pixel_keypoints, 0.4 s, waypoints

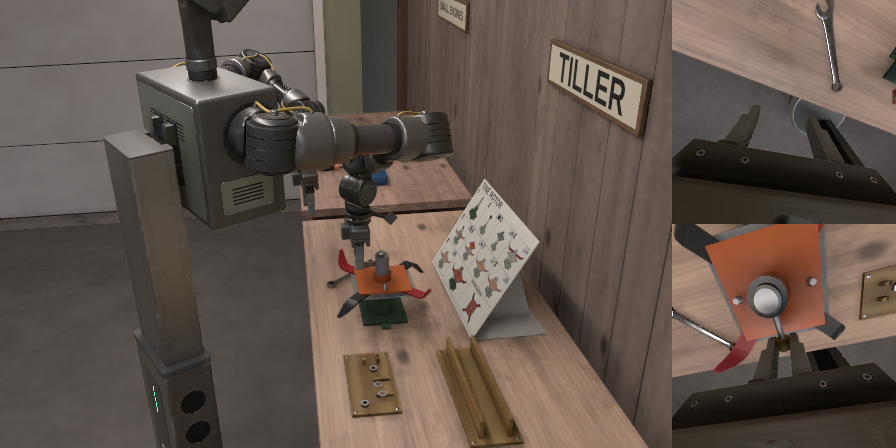R 61 102 1745, 3 91 42, 8 41 -91, 16. L -82 -53 2001, 4 91 42, 22 40 -89, 64. Base. Camera 1808, -4 -91 -42

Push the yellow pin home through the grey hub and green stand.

R532494501533552497534558506 L471417500476480500471465500 B500500500
